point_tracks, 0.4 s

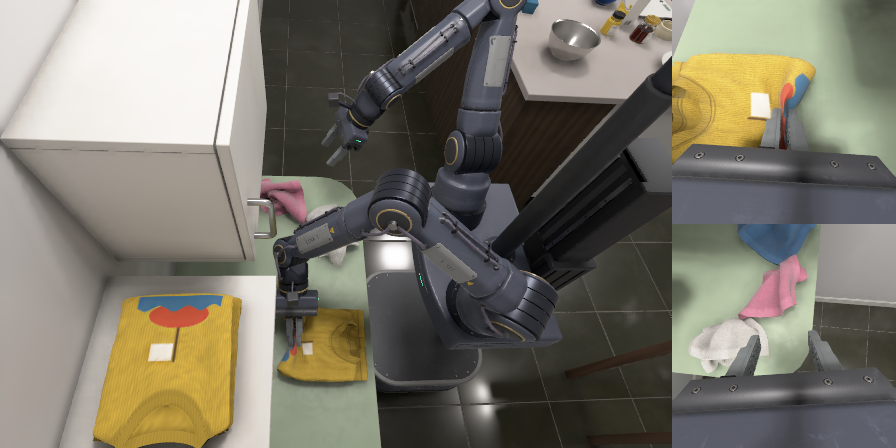R -17 -192 992, -56 51 65, -21 -85 49, 59. L -98 278 893, 0 98 21, -100 0 0, 8. Base. Camera 1735, 9 -51 -85
0: (355.5, 119.5, 0.914)
1: (331.5, 162.1, 0.972)
2: (325.5, 139.8, 1.011)
10: (292.7, 292.2, 0.867)
11: (288.2, 339.2, 0.893)
12: (299.7, 339.1, 0.893)
base: (0.000, 0.000, 0.000)

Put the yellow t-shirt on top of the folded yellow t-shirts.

0: (355.5, 119.5, 0.914)
1: (331.5, 162.2, 0.972)
2: (325.5, 139.8, 1.011)
10: (294.2, 292.9, 0.868)
11: (290.5, 339.7, 0.895)
12: (300.6, 339.6, 0.895)
